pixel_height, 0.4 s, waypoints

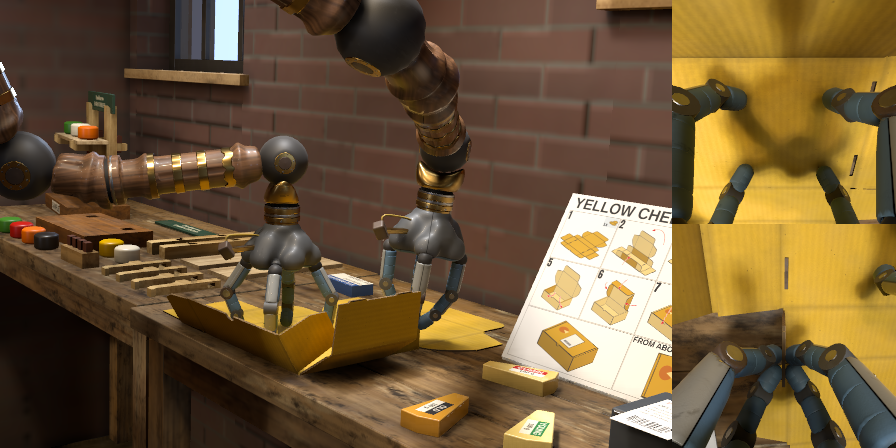R 141 392 1501, -13 99 0, 9 1 100, 11, tips 0 -15 180, 14 0 180, 0 15 179, -16 0 179. L -78 431 1544, 1 100 0, -99 1 10, 113, tips 0 66 179, 65 1 179, 0 -66 179, -70 0 179. Base. Camera 452, 1 16 99, 100 -4 0

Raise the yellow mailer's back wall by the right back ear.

R405311069497501487489t500511495i484500492m500484491r515500492 L277337003500500501492t500498499i512492502m499505499r509498500 B500500500
